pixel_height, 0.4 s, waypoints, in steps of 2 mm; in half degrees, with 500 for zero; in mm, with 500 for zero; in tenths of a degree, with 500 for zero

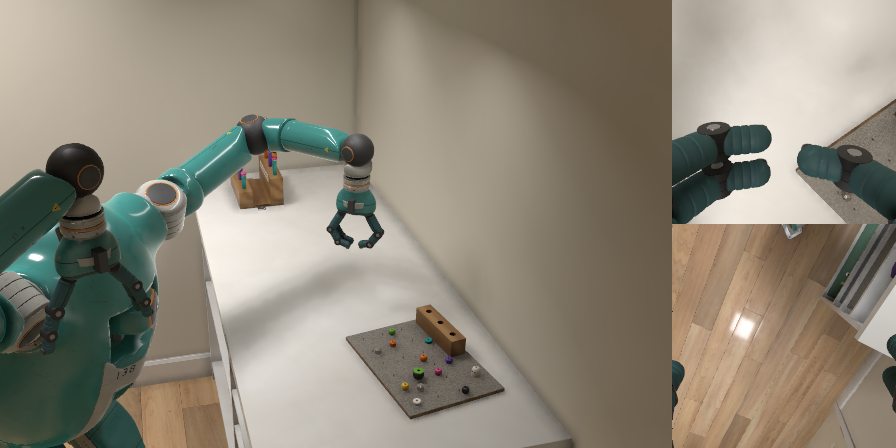R -340 606 943, -1 100 0, 71 0 70, 126, tips 0 -75 146, 12 74 147, -12 74 147. L 46 809 1581, -1 100 0, 94 1 -33, 15, tips 0 16 129, 12 -15 131, -12 -15 131. Base. Camera 1772, 0 43 90, 100 0 0

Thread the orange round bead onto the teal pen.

R096322583 L377275465500448500499t500500500i500500499m500500499 B500500500
